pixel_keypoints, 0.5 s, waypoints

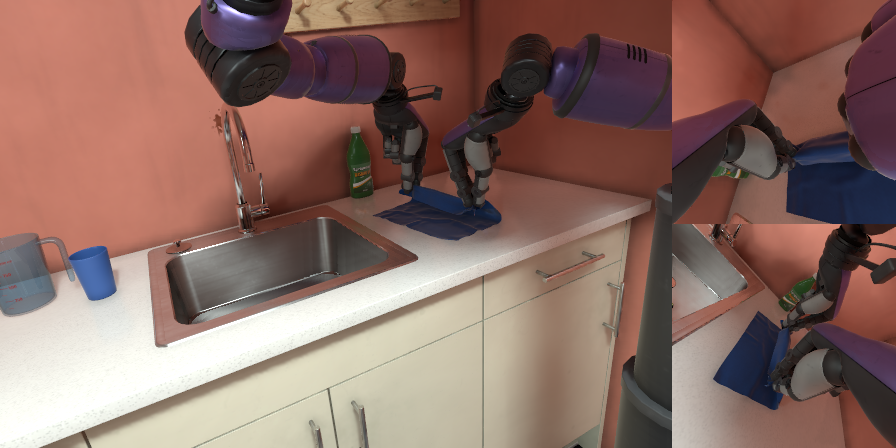R 337 -68 1003, 26 86 44, -42 -31 85, 0, tips 27 70 219, 42 88 220, 11 89 220, -17 75 98, -39 73 89. L 212 -116 1171, 3 95 30, -47 28 -84, 0, tips 25 -66 219, 42 -85 219, 11 -84 218, -18 -75 98, -39 -73 89. Camera 1306, -12 -93 -35

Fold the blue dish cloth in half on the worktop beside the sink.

R614405470622477468616475467t502526491i496489496m499488494r500499500l501500500 L559390478554456472557455472t503473491i497510496m499508496r500500500l501501501
